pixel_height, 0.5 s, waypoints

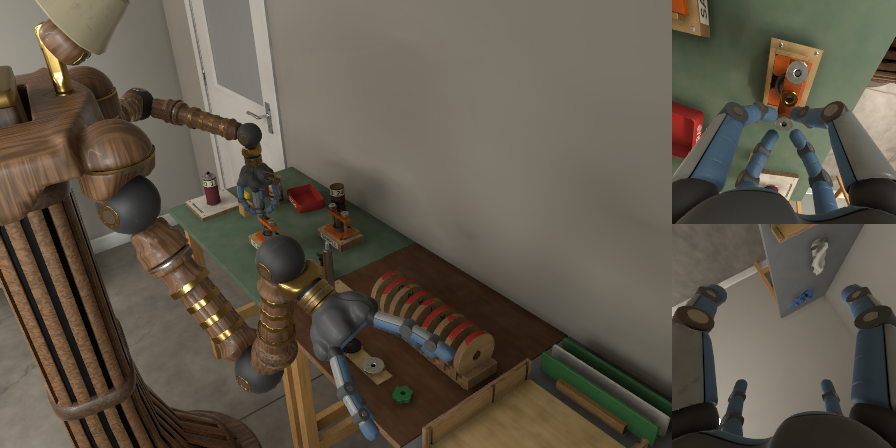R 55 700 671, 66 57 -49, 55 -81 -21, 195, tips 0 -110 179, 109 0 179, 0 109 179, -109 0 179. L -337 994 1816, 0 100 0, 3 0 -100, 33, tips 0 26 179, 26 0 178, -1 -26 178, -26 0 179. Base. Camera 1131, -4 51 86, 100 7 0

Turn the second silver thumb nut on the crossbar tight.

R401384431i500500500m500500500r500500500 L260210133500419500500t500500500i500500500m500501500r500500500 B500500500
